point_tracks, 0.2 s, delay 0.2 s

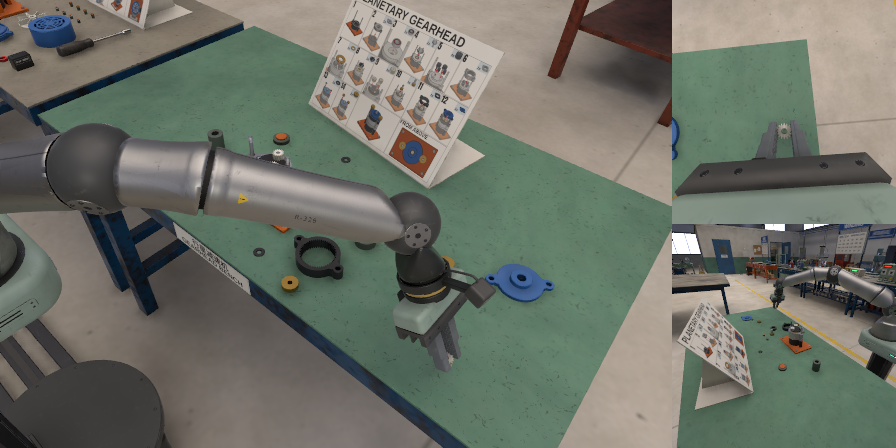R 158 188 703, 31 85 44, -65 52 -55, 18. Base. Camera 1509, 3 -71 -71
0: (427.0, 288.4, 0.650)
1: (453.1, 346.1, 0.713)
2: (438.9, 363.9, 0.692)
base: (0.000, 0.000, 0.000)

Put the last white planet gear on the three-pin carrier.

0: (384.6, 225.1, 0.669)
1: (410.7, 289.5, 0.729)
2: (399.6, 300.2, 0.714)
